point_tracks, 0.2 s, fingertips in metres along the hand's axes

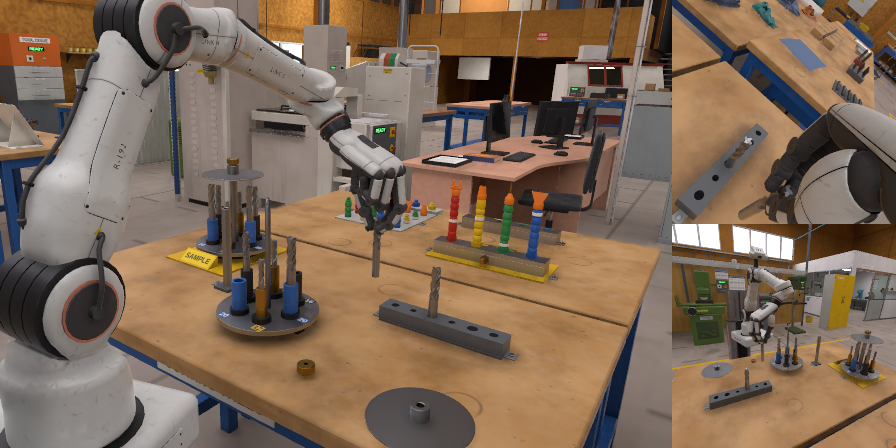R 83 -3 1087, 0 96 27, 90 11 -42, 3, tips 22 53 176, 34 75 178, 8 79 178, -15 61 79, -31 60 72. Base. Camera 539, 3 -96 -28
0: (377.0, 162.9, 1.055)
1: (370.8, 221.1, 1.092)
2: (381.3, 222.4, 1.083)
3 thumb: (0.022, 0.053, 0.176)
4 index: (0.034, 0.075, 0.178)
5 middle: (0.008, 0.079, 0.178)
6 ring: (-0.015, 0.061, 0.079)
7 little: (-0.031, 0.060, 0.072)
base: (0.000, 0.000, 0.000)

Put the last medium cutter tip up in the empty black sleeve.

0: (347.1, 161.7, 1.081)
1: (342.2, 218.7, 1.117)
2: (351.0, 219.7, 1.110)
3 thumb: (0.022, 0.070, 0.170)
4 index: (0.032, 0.068, 0.175)
5 middle: (0.008, 0.068, 0.174)
6 ring: (-0.015, 0.062, 0.079)
